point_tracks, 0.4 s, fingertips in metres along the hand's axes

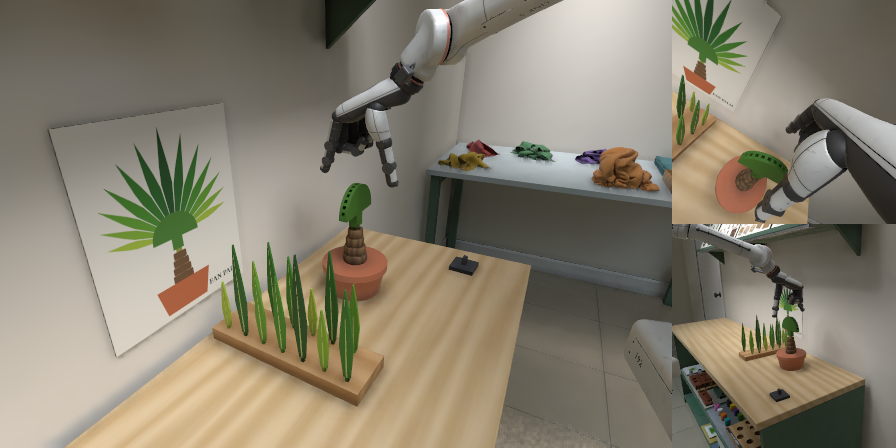R 41 -111 818, -4 90 43, -86 -25 44, 96, tips 21 -16 175, 22 142 178, 9 62 108, -14 57 94, -30 55 85. Base. Camera 1315, -1 -91 -40
0: (358.8, 111.1, 0.766)
1: (380.2, 175.5, 0.792)
2: (330.9, 164.8, 0.843)
3 thumb: (0.021, -0.016, 0.175)
4 index: (0.022, 0.142, 0.178)
5 middle: (0.009, 0.062, 0.108)
6 ring: (-0.014, 0.057, 0.094)
7 little: (-0.030, 0.055, 0.085)
base: (0.000, 0.000, 0.000)

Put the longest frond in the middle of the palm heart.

0: (357.3, 111.4, 0.762)
1: (377.2, 175.2, 0.791)
2: (331.9, 166.2, 0.836)
3 thumb: (0.021, -0.005, 0.176)
4 index: (0.021, 0.134, 0.178)
5 middle: (0.009, 0.062, 0.105)
